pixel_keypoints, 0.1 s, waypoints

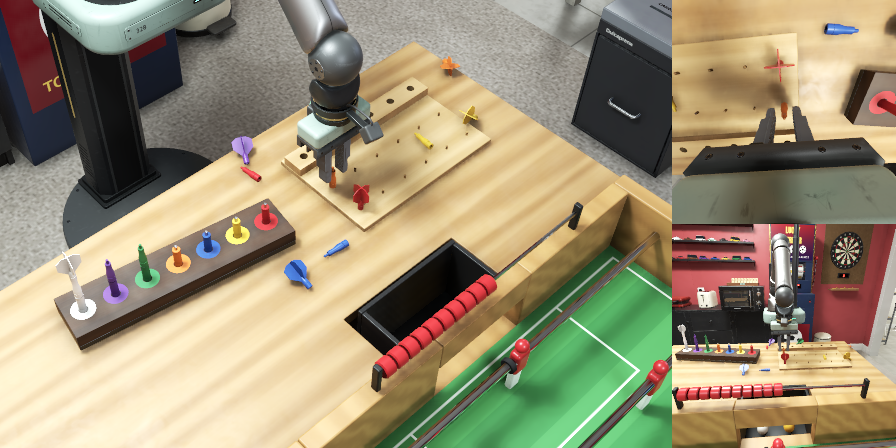R -4 -86 1501, -2 65 76, -73 51 -45, 24. Base. Camera 1130, 1 -65 -76

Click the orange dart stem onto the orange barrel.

R497333500501413496492422503 B500499500
